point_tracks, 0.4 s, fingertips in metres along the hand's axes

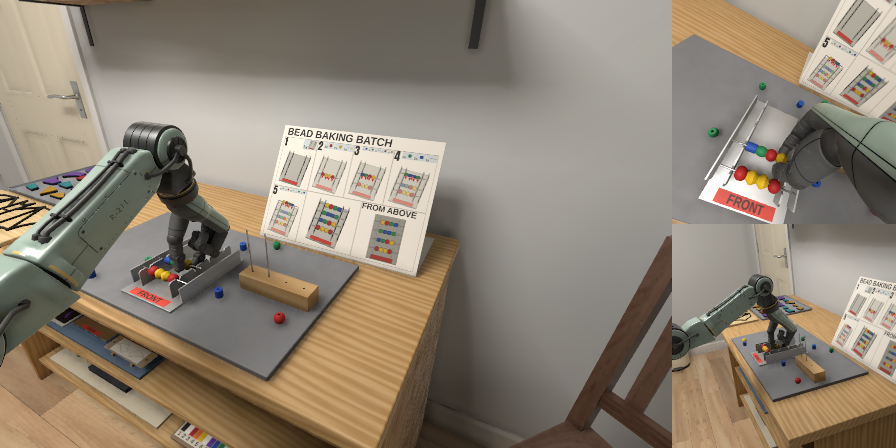R -299 78 708, -31 92 25, 51 -6 86, 4, tips 20 40 148, 21 74 150, 9 54 76, -13 52 68. Base. Camera 1208, 1 -89 -45
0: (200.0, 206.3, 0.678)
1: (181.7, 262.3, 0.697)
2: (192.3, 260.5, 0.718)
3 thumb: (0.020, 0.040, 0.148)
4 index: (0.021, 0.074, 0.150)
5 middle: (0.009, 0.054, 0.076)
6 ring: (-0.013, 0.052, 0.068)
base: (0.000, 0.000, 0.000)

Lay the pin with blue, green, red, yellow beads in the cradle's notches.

0: (201.5, 208.1, 0.679)
1: (183.9, 263.7, 0.700)
2: (192.5, 262.2, 0.717)
3 thumb: (0.021, 0.049, 0.146)
4 index: (0.022, 0.065, 0.148)
